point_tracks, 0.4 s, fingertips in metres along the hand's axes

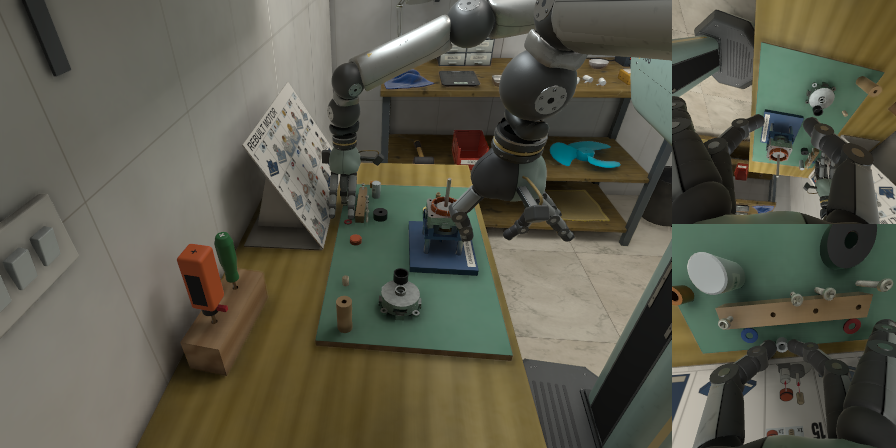R 26 -69 1106, 3 84 55, -13 55 -83, 12, tips 0 -18 146, 23 98 133, 0 11 146, -23 100 131. L 229 11 626, 4 70 71, -100 4 2, 45, tips 0 32 145, 23 -102 129, 0 -30 146, -23 -102 129. Base. Camera 1459, -4 -82 -58
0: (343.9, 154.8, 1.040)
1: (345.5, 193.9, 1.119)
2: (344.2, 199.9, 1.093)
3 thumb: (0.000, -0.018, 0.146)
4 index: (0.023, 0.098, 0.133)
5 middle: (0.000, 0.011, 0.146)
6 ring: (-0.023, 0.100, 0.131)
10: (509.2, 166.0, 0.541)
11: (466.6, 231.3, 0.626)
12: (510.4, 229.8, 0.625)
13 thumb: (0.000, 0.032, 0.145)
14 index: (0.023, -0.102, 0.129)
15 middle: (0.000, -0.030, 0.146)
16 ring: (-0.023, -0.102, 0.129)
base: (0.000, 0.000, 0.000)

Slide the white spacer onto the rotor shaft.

0: (346.9, 148.1, 1.019)
1: (348.3, 189.6, 1.093)
2: (347.3, 193.4, 1.077)
3 thumb: (0.000, -0.014, 0.145)
5 middle: (0.000, 0.009, 0.146)
6 ring: (-0.023, 0.098, 0.133)
10: (508.6, 166.3, 0.541)
11: (466.0, 231.6, 0.626)
12: (510.1, 230.0, 0.625)
13 thumb: (0.000, 0.033, 0.145)
15 middle: (0.000, -0.031, 0.146)
